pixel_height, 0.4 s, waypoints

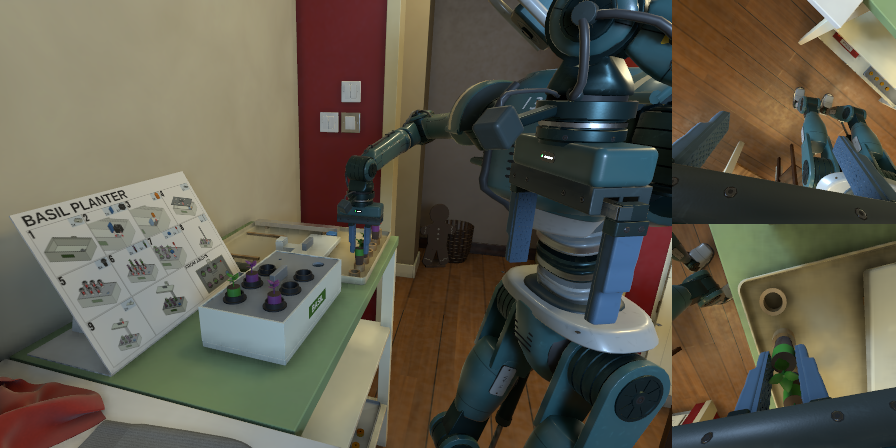R 63 379 999, 0 100 0, -96 0 29, 25. L 197 154 340, 0 100 1, -12 -1 99, 110. Base. Camera 447, 0 30 95, 100 0 0

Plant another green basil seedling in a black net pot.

R359241085500500501497 L552273293499500500500 B500500500
